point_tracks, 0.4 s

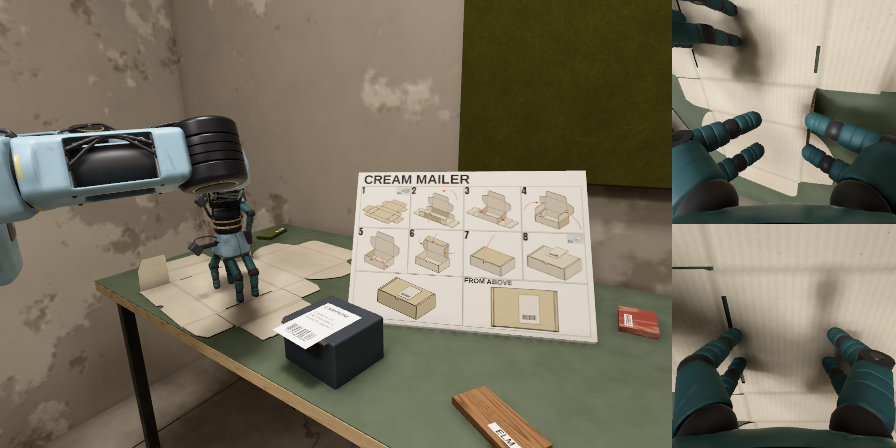R -229 144 889, 5 97 26, -69 -15 70, 88, tips 19 -51 131, 19 53 131, -19 53 131, -19 -53 131. L -262 35 1056, 27 96 0, -63 18 75, 38, tips 19 26 111, 19 -28 112, -19 -28 112, -19 26 110. Base. Camera 374, -4 -97 -26
0: (228.2, 235.8, 0.859)
1: (247.0, 292.9, 0.851)
2: (222.7, 280.1, 0.928)
3: (0.019, -0.051, 0.131)
4: (0.019, 0.053, 0.131)
5: (-0.019, 0.053, 0.131)
6: (-0.019, -0.053, 0.131)
10: (226.0, 193.3, 1.056)
11: (233.5, 237.6, 1.078)
12: (243.0, 234.3, 1.035)
13: (0.019, 0.026, 0.111)
14: (0.019, -0.028, 0.112)
15: (-0.019, -0.028, 0.112)
16: (-0.019, 0.026, 0.110)
base: (0.000, 0.000, 0.000)

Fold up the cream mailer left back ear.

0: (229.6, 241.0, 0.860)
1: (247.3, 297.9, 0.855)
2: (223.7, 284.5, 0.928)
3: (0.020, -0.048, 0.132)
4: (0.019, 0.052, 0.131)
5: (-0.019, 0.052, 0.131)
6: (-0.019, -0.049, 0.132)
10: (237.4, 206.7, 1.027)
11: (244.7, 252.1, 1.049)
12: (255.6, 248.9, 1.003)
13: (0.019, 0.029, 0.114)
16: (-0.019, 0.029, 0.113)
